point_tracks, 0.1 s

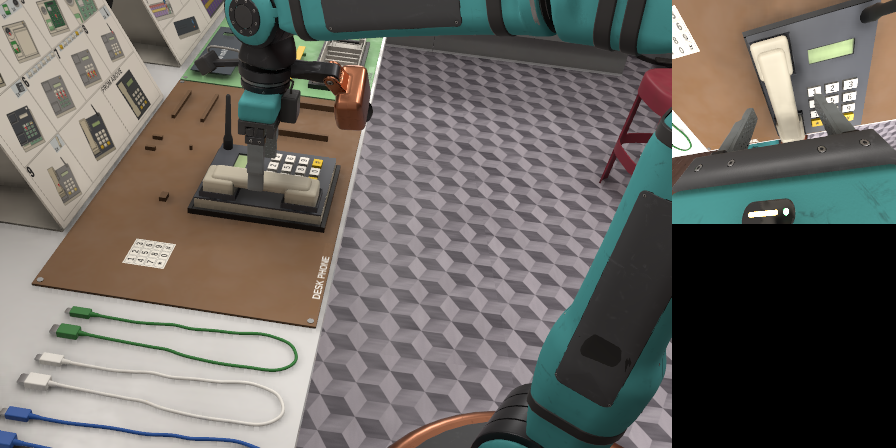R -101 -82 1091, -8 82 57, 13 -56 82, 80. Camera 635, 8 -82 -57
0: (264.3, 84.2, 1.023)
1: (253.9, 182.6, 1.050)
2: (268.9, 146.6, 1.132)

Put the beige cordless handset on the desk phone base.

0: (265.6, 45.4, 0.992)
1: (254.8, 147.8, 1.019)
2: (270.1, 113.4, 1.101)
